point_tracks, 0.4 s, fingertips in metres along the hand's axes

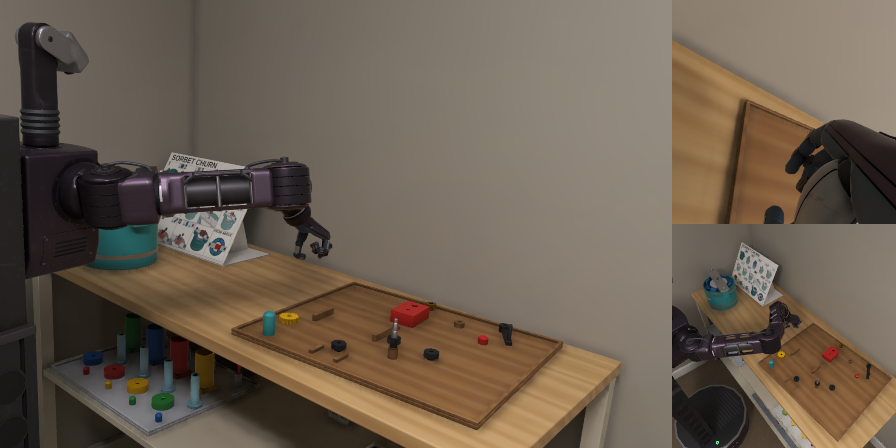R -58 86 1548, -9 97 24, 89 -3 46, 19, tips 14 17 90, 14 61 91, 5 36 62, -8 34 55, -18 33 50. Base. Camera 547, 7 -97 -22
0: (315.2, 210.4, 1.520)
1: (303.4, 259.3, 1.539)
2: (318.1, 258.4, 1.557)
3 thumb: (0.014, 0.017, 0.090)
4 index: (0.014, 0.061, 0.091)
5 middle: (0.005, 0.036, 0.062)
6 ring: (-0.008, 0.034, 0.055)
7 little: (-0.018, 0.033, 0.050)
base: (0.000, 0.000, 0.000)

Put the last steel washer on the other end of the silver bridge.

0: (358.4, 236.1, 1.458)
1: (345.6, 286.0, 1.483)
2: (362.2, 286.6, 1.488)
5 middle: (0.005, 0.036, 0.061)
7 little: (-0.018, 0.033, 0.049)
